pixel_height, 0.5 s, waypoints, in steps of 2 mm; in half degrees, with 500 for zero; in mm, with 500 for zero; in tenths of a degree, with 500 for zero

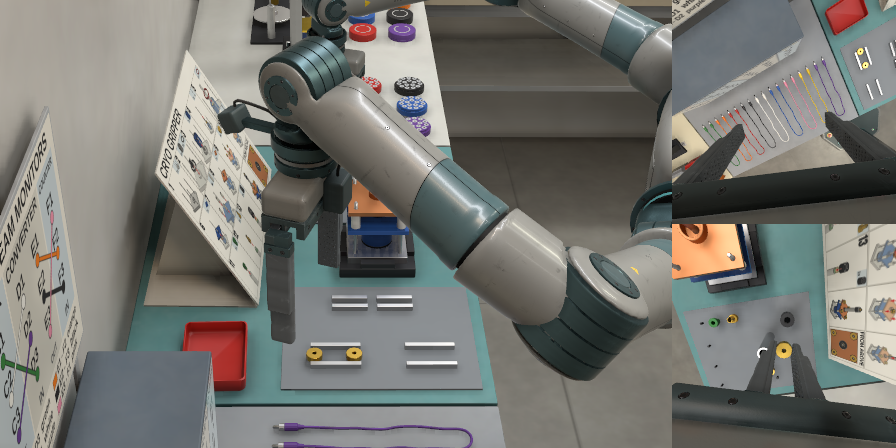R -7 1051 1774, 0 100 0, -96 0 28, 23. L -24 767 955, 0 100 0, 34 0 94, 128. Base. Camera 1979, 1 58 82, 100 -1 0

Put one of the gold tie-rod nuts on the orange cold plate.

R344142481499444499489 L306291606500500500500 B500500500
